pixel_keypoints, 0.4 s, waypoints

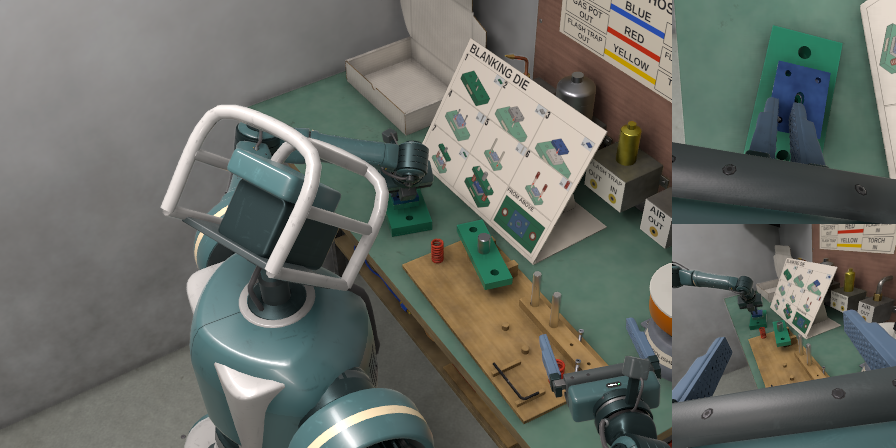R 350 157 1176, -7 -62 78, 98 -20 -7, 110. L 136 -73 1850, -5 24 97, 98 -16 10, 13. Base. Camera 1275, -9 -73 -67

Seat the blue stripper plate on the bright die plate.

R778765502703678502796651502 L567435510568459510551462509 B500500500
